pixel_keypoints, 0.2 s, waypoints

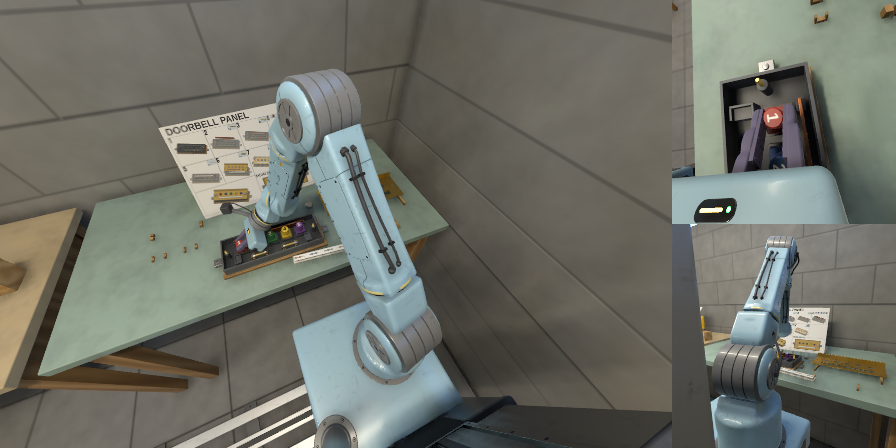R -288 51 674, -71 62 33, -37 -73 57, 19. Base. Camera 615, 0 -61 -79

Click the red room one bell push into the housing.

R428486500405534493403513506 B500500500
